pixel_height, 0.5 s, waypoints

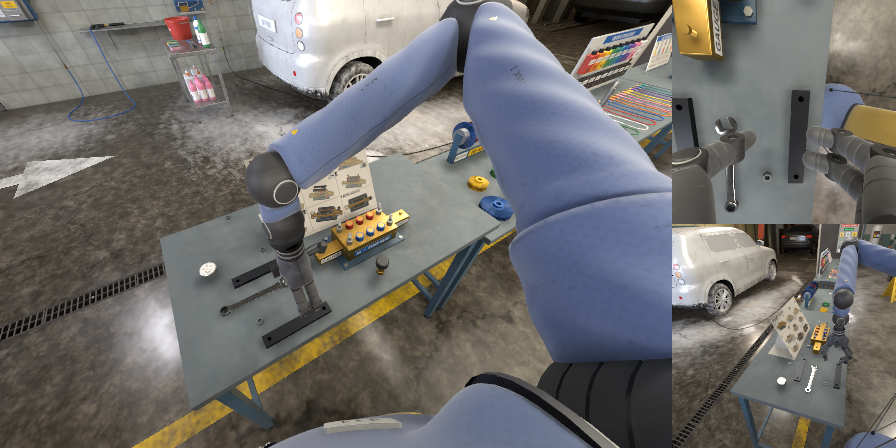R -92 612 329, 2 100 -3, 49 -4 -87, 59, tips 0 -47 175, 15 36 163, -15 34 161. Base. Head -15 46. Camera 696, 0 72 69, 100 0 0

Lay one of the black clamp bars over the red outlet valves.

R289313078499498500487t500509488i500498496m500499499 B500500500
